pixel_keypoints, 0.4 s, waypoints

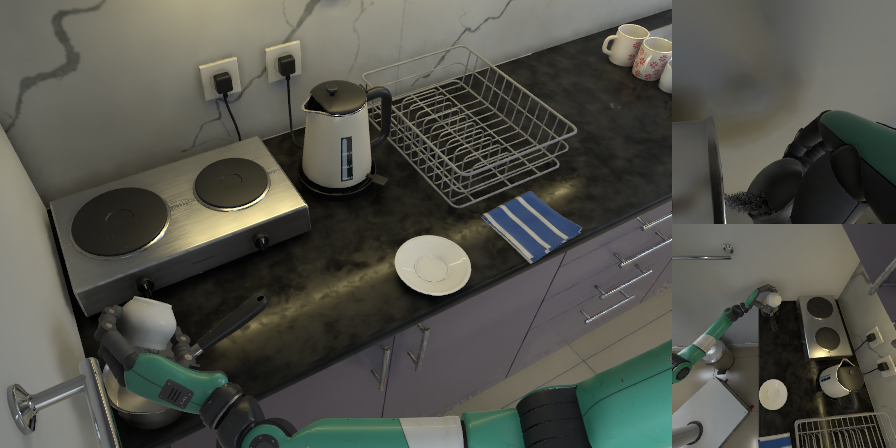R -289 160 841, -42 -50 76, -74 -28 -60, 77, tips 23 9 153, 30 105 155, 5 107 154. Camera 873, 1 -68 -73

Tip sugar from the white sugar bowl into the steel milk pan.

R324767510334667491279667500t500529497i500481499m500490499
